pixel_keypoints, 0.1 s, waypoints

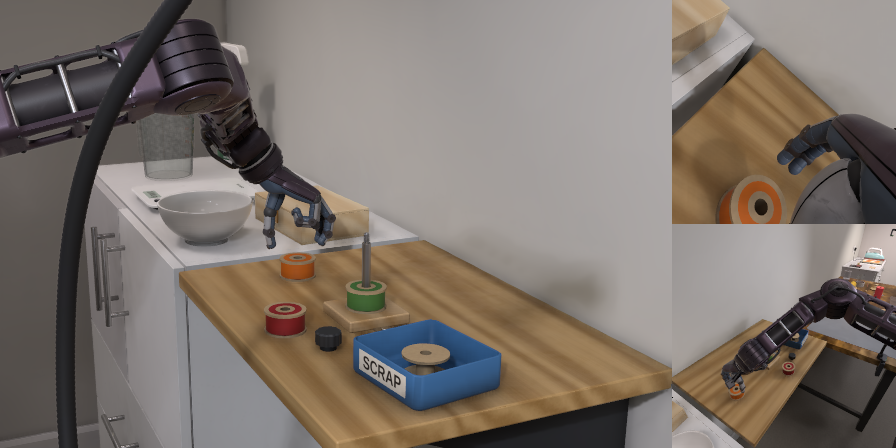R -57 22 1371, 0 96 26, 94 -8 32, 60, tips 12 3 104, 19 76 105, 6 76 105, -8 34 55, -18 33 50. Base. Camera 439, 0 -96 -26

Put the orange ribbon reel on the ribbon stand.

R459403500432528500488520501t500501500i500500500m500500500r500501500l500500500 B500500500
